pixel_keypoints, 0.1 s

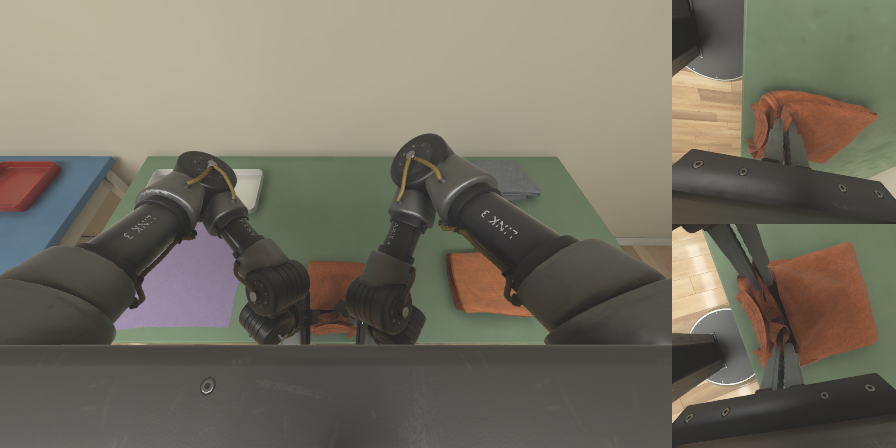R 47 238 617, -31 28 91, 12 -94 33, 4. L -56 236 621, 33 31 89, -4 -94 34, 5. Base. Head 0 57. Camera 696, 0 -54 -84

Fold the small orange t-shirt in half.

R539649492517647496518637492 L454643490476633490476645494 B500500500 E499500
